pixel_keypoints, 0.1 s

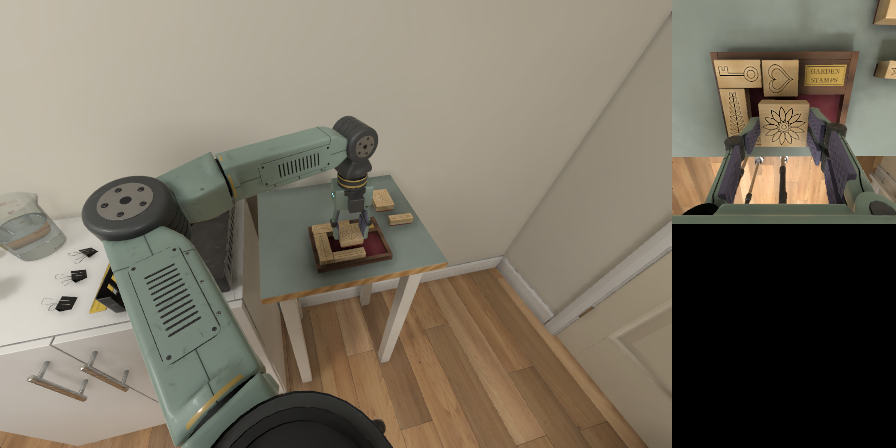R 35 16 673, 0 72 70, 98 -15 15, 57. Camera 552, 0 -72 -70

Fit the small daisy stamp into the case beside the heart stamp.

R515455511500514510526507509
